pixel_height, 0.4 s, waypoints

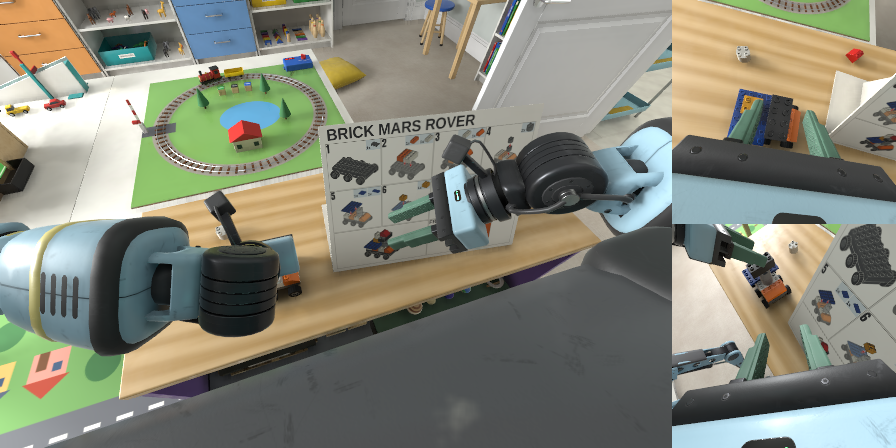R 99 359 239, -73 68 9, 13 1 99, 41. L -125 403 228, -16 76 63, 97 -1 26, 53. Base. Camera 544, 0 82 57, 100 0 0

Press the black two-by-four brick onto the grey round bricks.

R396228185 L263252123500500500497 B500500500
